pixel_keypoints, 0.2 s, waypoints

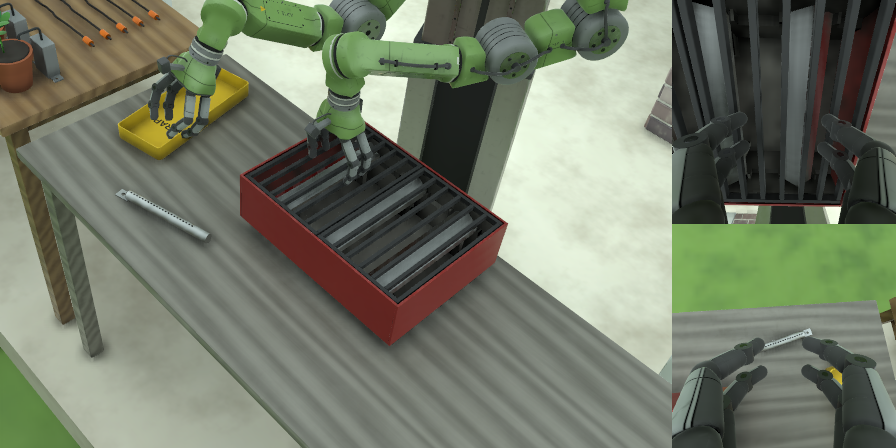R -319 -195 1572, -48 76 44, -63 -65 43, 41, tips 18 -29 147, 18 28 146, -18 29 146, -18 -28 146. L 1 -124 1618, -8 68 72, -69 -56 46, 83, tips 18 49 147, 18 -49 146, -18 -49 146, -18 49 146. Base. Camera 1263, 8 -68 -73

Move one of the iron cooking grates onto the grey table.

R360270500345363499326333501t500500500i500501500m500501500r500499500 L505345507481393507519436506t500500500i500500500m500500500r500500500 B500500500
